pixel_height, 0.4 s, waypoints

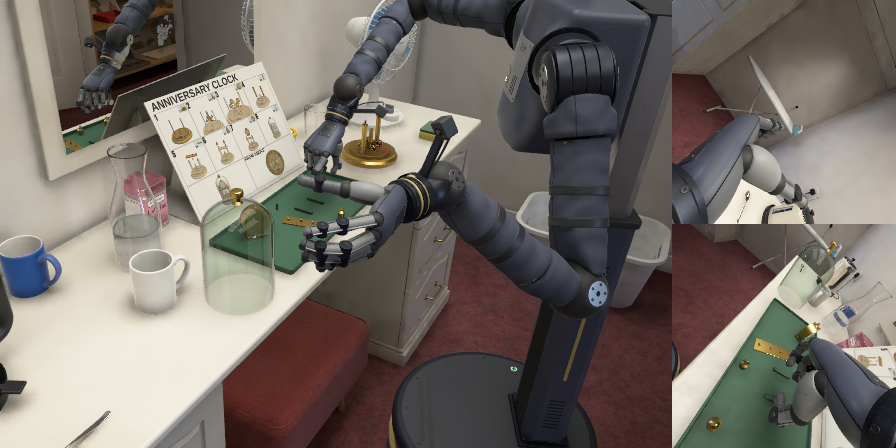R 13 681 1369, -1 100 -1, -52 -1 -85, 26, tips 16 18 106, 17 75 108, 6 43 74, -10 40 66, -21 39 59. L -12 372 671, -99 -12 -11, -10 -10 99, 96, tips 15 12 123, 21 -106 124, 4 -106 125, -13 -107 122, -28 -104 102. Camera 762, 3 51 86, 100 -5 0

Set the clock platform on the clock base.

R307212036501466499501t500499500i500501500m500500499r500500500l500500500 L308207390
